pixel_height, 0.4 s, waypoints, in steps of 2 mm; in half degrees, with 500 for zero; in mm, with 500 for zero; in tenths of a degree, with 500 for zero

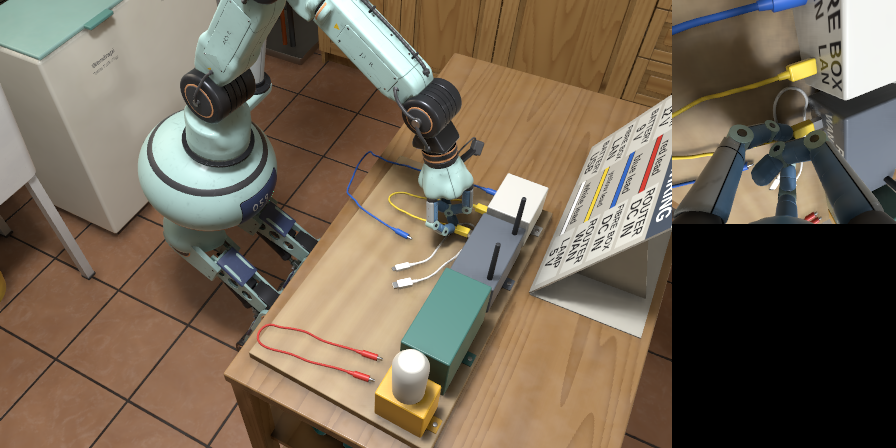R 188 917 777, 22 96 -15, 21 -20 -96, 10, tips 0 2 137, -18 -10 95, -10 13 137. Base. Camera 1825, -2 76 65, 100 3 0

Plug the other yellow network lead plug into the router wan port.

R453223453500500500499t500511490i500500501m506489495
